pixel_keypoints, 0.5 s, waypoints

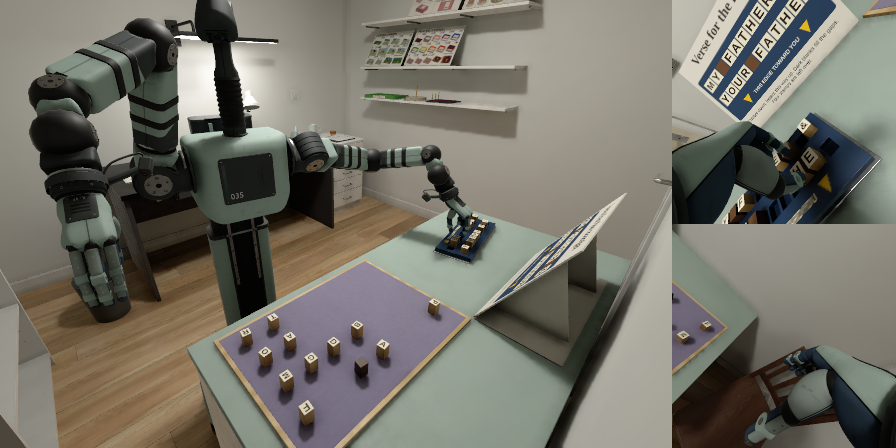R -304 73 435, 1 89 45, 52 38 -77, 81, tips 13 -10 103, 18 89 104, 3 90 105, -11 90 102. L 407 25 1049, 1 89 45, -77 -28 57, 15, tips 13 -20 104, 13 -58 105, 5 -37 55, -8 -35 49. Base. Camera 561, -1 -89 -45

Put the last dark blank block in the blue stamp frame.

R251457499283551500281607500 L608482344594535359609543347t499503500i499496500m500500507r500501506 B500500500
